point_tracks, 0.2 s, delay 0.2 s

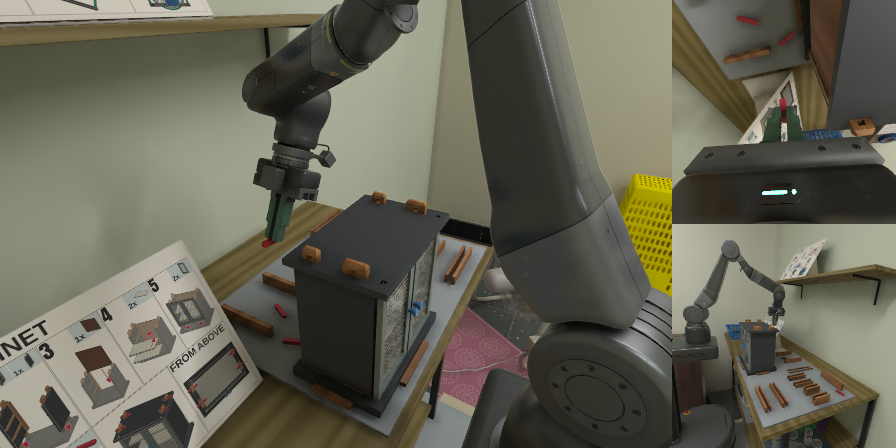R -106 16 697, -23 96 18, 78 30 -56, 7. Base. Camera 614, -2 -88 -48
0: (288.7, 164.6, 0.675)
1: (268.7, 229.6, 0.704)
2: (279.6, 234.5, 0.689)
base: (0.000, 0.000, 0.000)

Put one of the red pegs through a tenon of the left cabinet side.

0: (329.9, 146.2, 0.631)
1: (310.5, 218.2, 0.655)
2: (320.4, 221.2, 0.645)
